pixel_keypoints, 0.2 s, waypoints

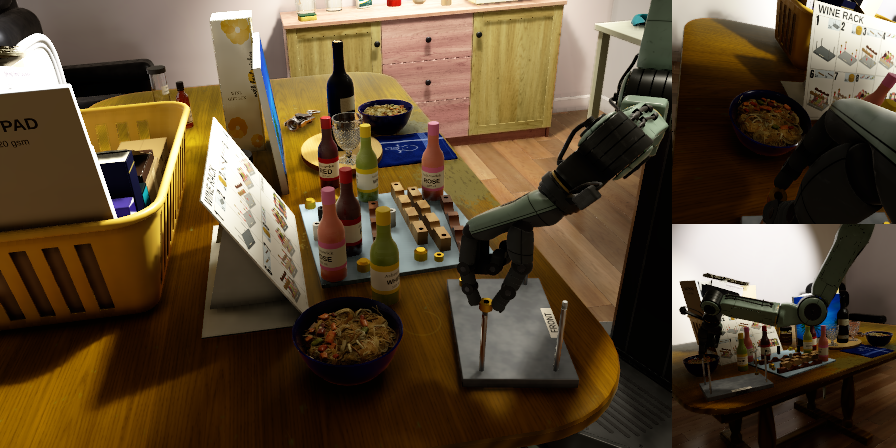R 215 103 865, -10 97 23, -87 -19 45, 4, tips 20 40 149, 21 73 150, 8 53 82, -13 50 72. Base. Camera 666, -6 -88 -47

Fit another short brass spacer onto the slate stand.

R661498508656621509642616507t501504499i500496499m501500499r500500500
